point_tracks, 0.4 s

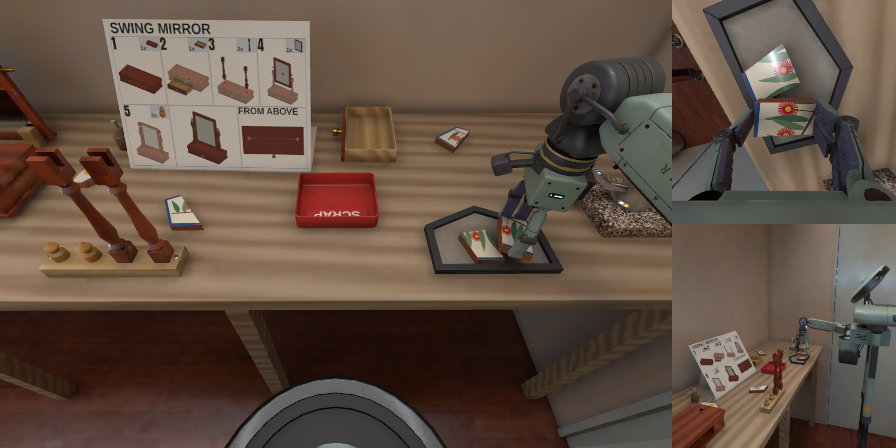R 308 12 546, -1 66 75, 30 -72 63, 74. Base. Head 0 49. Camera 475, 0 -66 -75
0: (551.1, 175.8, 0.456)
1: (516.9, 251.2, 0.516)
2: (513.5, 210.9, 0.576)
base: (0.000, 0.000, 0.000)
head: (-0.002, 0.850)

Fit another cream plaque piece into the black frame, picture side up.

0: (550.2, 175.6, 0.456)
1: (528.3, 249.5, 0.518)
2: (502.8, 211.9, 0.574)
